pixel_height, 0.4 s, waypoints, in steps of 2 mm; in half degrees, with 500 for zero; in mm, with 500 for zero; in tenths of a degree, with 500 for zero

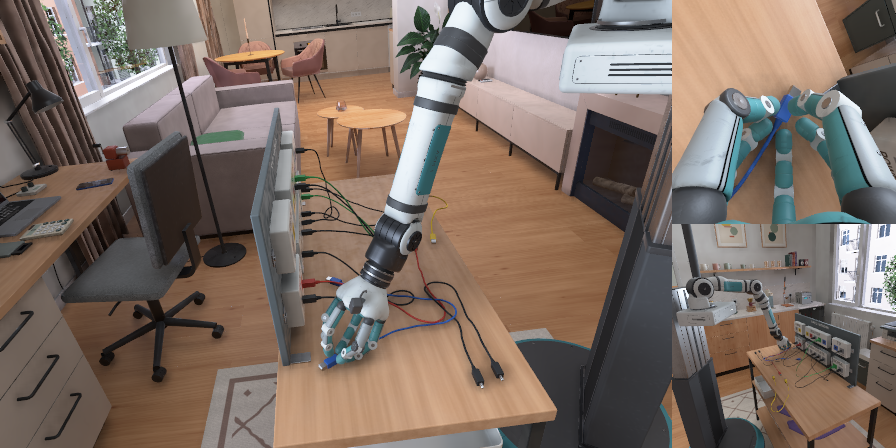R -48 587 564, -51 79 -35, -33 19 92, 25, tips 0 -20 147, 19 -6 146, 12 16 146, -12 16 146, -19 -6 146. Base. Camera 1410, -4 48 87, 100 9 0

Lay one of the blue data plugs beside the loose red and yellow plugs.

R338351410500500500494t500505500i496501500m497496500r503497500l504502500 B500500500
